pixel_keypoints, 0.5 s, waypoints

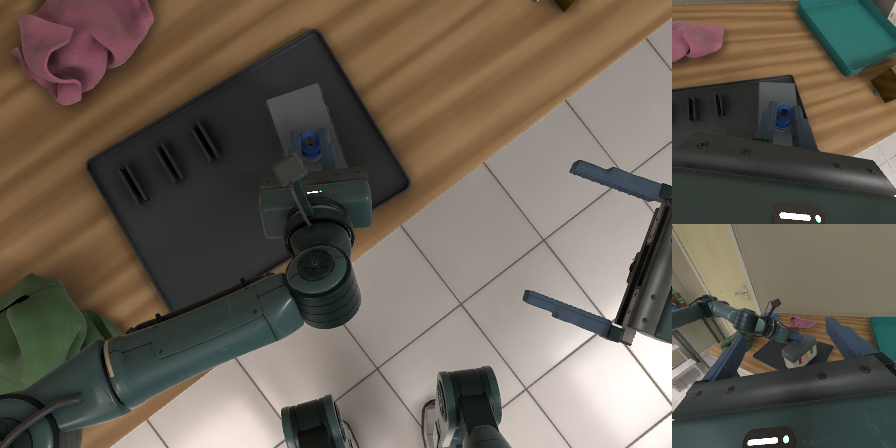R 198 10 644, -93 -35 9, 36 -93 4, 110. L -29 -92 825, -9 -72 69, 99 -11 1, 20. Base. Camera 968, 1 -6 -100

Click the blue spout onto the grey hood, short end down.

R853589500 L481492508501374507447383507
